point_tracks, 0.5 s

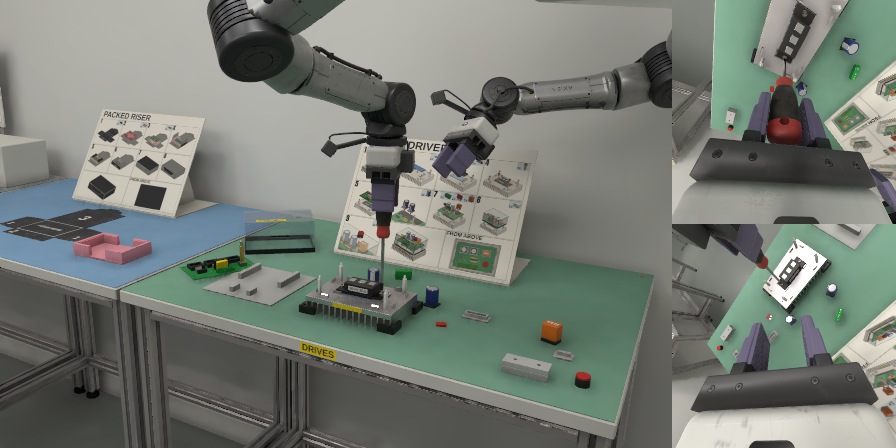R 219 -111 1261, -60 77 -20, -36 -3 93, 42. L 87 -39 1156, 0 96 27, 24 -26 93, 33. Base. Camera 1349, 1 -96 -28
0: (482.5, 119.9, 1.286)
1: (456.6, 165.1, 1.233)
2: (440.0, 166.6, 1.290)
10: (385.8, 133.3, 1.123)
11: (386.7, 197.7, 1.180)
12: (381.5, 204.4, 1.131)
base: (0.000, 0.000, 0.000)

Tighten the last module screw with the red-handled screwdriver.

0: (482.5, 120.0, 1.285)
1: (456.6, 165.2, 1.232)
2: (440.0, 166.7, 1.290)
10: (385.5, 133.3, 1.123)
11: (374.8, 199.1, 1.169)
12: (393.3, 202.6, 1.145)
